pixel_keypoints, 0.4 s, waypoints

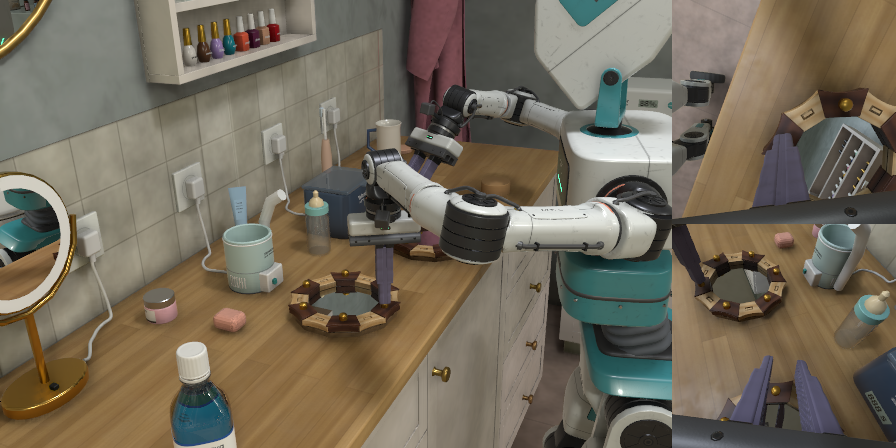R 148 -52 1582, -50 86 -1, -55 -31 78, 29. L 92 137 1350, 4 92 40, -100 6 -4, 0. Base. Camera 715, -5 -92 -39

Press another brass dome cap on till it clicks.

R590396501570470501557461501 L545539508542624508552623508 B500500500
